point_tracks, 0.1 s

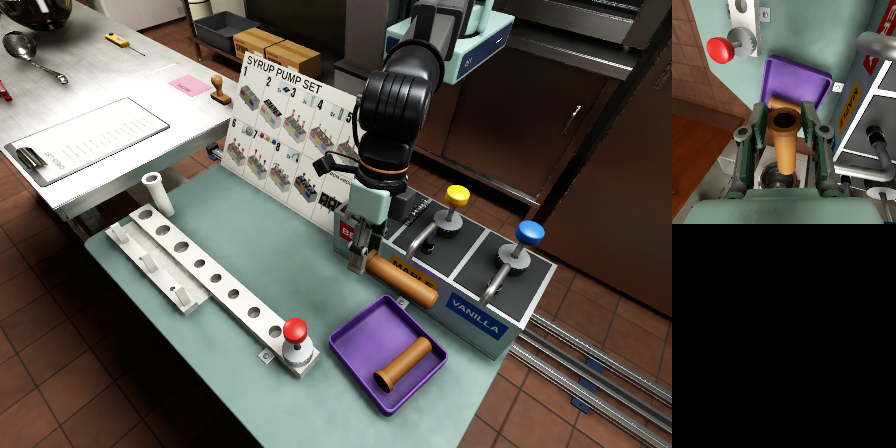R 44 49 546, -11 82 57, 54 -43 72, 37. Base. Camera 634, 2 -66 -75
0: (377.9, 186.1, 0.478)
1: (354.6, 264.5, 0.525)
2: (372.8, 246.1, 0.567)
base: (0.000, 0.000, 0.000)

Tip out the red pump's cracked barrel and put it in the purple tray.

0: (365.8, 225.0, 0.472)
1: (357.3, 295.9, 0.532)
2: (359.0, 272.4, 0.568)
